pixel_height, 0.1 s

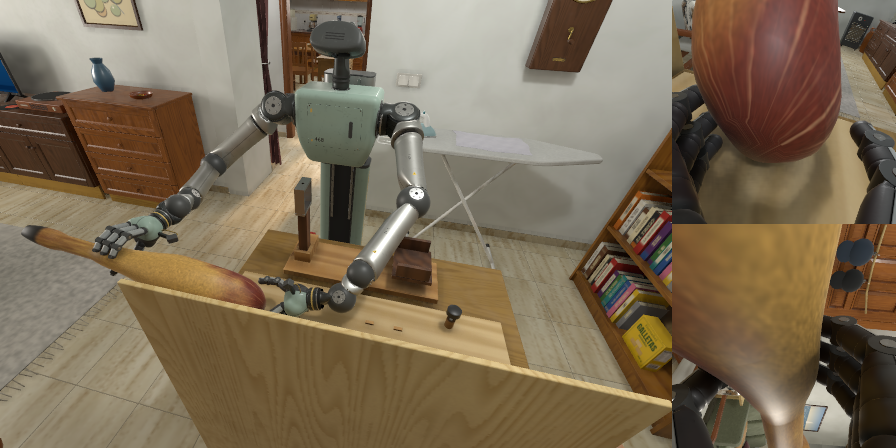R -538 535 567, -32 4 -95, 14 -99 -9, 55, tips 0 -46 144, 23 26 146, 0 26 146, -23 25 146. L -189 672 556, -97 22 10, 7 -16 98, 111, tips 0 66 145, 23 -68 145, 0 -62 147, -23 -62 147. Base. Camera 746, 2 59 81, 100 -4 0

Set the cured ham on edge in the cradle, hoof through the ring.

R110255216499500499485t500531494i500491497m500490497r500492498 L254300068499500500495t500497500i500502501m500501500r500504500 B500500500
